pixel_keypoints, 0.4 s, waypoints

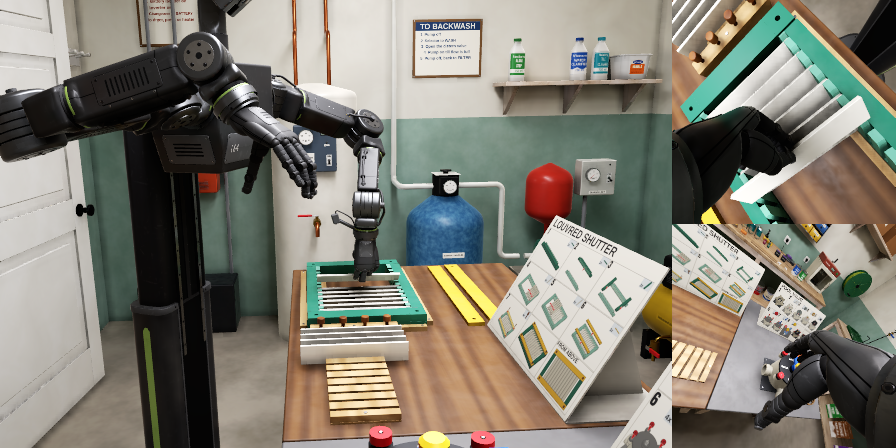R -82 -51 826, 2 98 22, 94 6 -32, 81, tips 13 -10 103, 18 89 104, 3 90 105, -11 90 102, -24 88 86. L 59 134 1548, -6 59 80, -6 -80 59, 0, tips 13 -33 104, 20 -45 106, 5 -45 105, -8 -36 47, -18 -35 43. Base. Camera 539, -2 -98 -21

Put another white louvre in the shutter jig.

R439317500 L527539509521572508521581508t506464477i495522488m499519488r500501500l500500500 B500500500
